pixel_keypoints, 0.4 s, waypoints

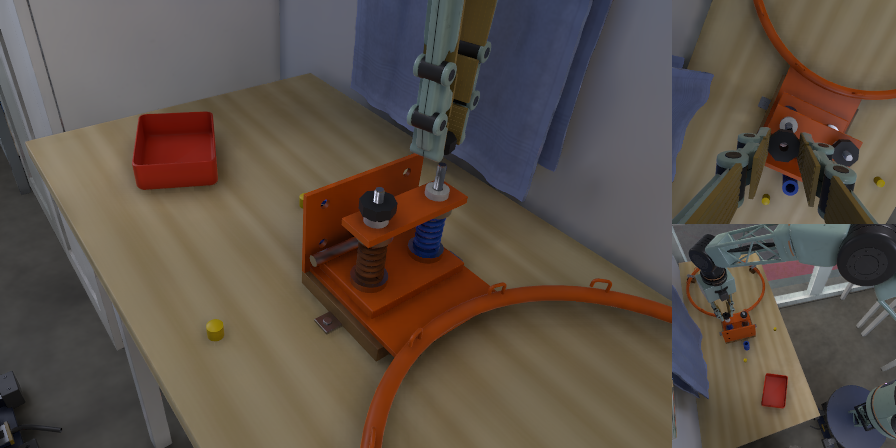R 107 -99 563, -5 78 62, -60 47 -64, 34. Camera 465, 5 -78 -62

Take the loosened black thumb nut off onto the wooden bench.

R587166587588331556549337596
